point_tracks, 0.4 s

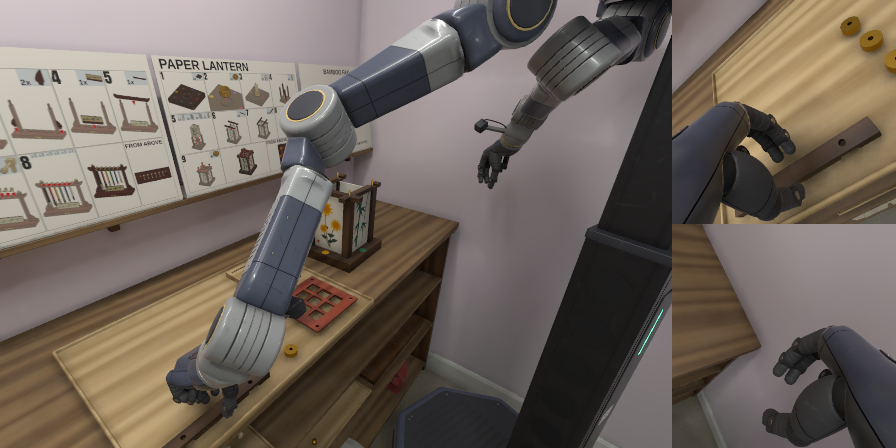R 449 -126 983, -3 91 42, 3 -42 91, 34, tips 15 23 125, 24 71 126, 6 71 125, -10 40 67, -21 39 60. L -181 271 511, -3 91 41, 79 27 -55, 30, tips 15 -24 125, 24 -69 125, 6 -69 125, -10 -40 66, -21 -39 59. Base. Camera 498, 3 -91 -41
0: (495.8, 139.2, 0.933)
1: (490.1, 183.1, 0.959)
2: (483.2, 177.7, 1.007)
3: (0.015, 0.023, 0.125)
4: (0.024, 0.071, 0.126)
5: (0.006, 0.071, 0.125)
6: (-0.010, 0.040, 0.067)
7: (-0.021, 0.039, 0.060)
10: (206.6, 339.6, 0.461)
11: (226.9, 408.6, 0.497)
12: (207.7, 390.4, 0.525)
13: (0.015, -0.024, 0.125)
14: (0.024, -0.069, 0.125)
15: (0.006, -0.069, 0.125)
16: (-0.010, -0.040, 0.066)
17: (-0.021, -0.039, 0.059)
base: (0.000, 0.000, 0.000)

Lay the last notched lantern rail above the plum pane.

6: (-0.010, 0.041, 0.066)
10: (208.5, 347.0, 0.467)
11: (228.5, 414.7, 0.503)
12: (209.2, 396.2, 0.530)
13: (0.015, -0.025, 0.125)
17: (-0.021, -0.039, 0.058)
base: (0.000, 0.000, -0.001)
